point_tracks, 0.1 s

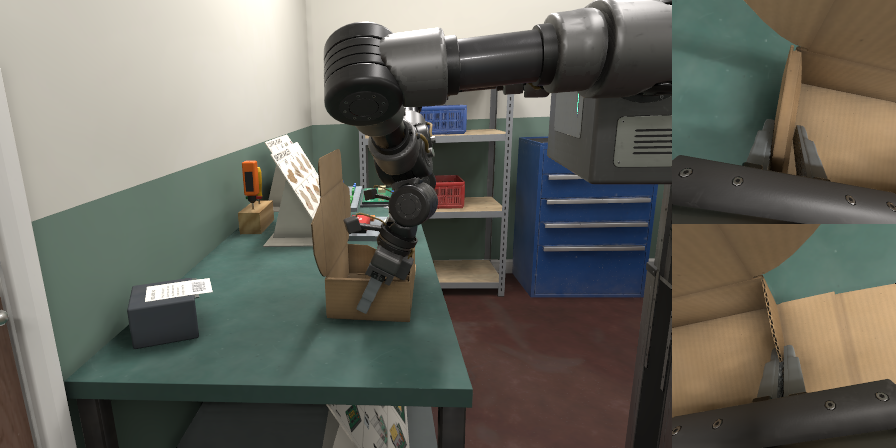R 100 86 1113, -38 88 30, 17 -25 95, 3. L 55 145 896, -38 86 33, 23 -26 94, 24. Base. Camera 396, -4 -97 -24
0: (399.7, 214.4, 1.077)
1: (377.5, 261.7, 1.102)
2: (378.4, 258.5, 1.124)
10: (391.5, 246.1, 0.856)
11: (366.6, 296.0, 0.917)
12: (362.5, 305.7, 0.875)
base: (0.000, 0.000, 0.000)

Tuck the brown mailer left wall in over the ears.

0: (399.8, 215.5, 1.079)
1: (377.7, 262.6, 1.105)
2: (378.4, 259.7, 1.124)
10: (390.7, 247.2, 0.854)
11: (365.5, 298.6, 0.908)
12: (362.3, 306.0, 0.876)
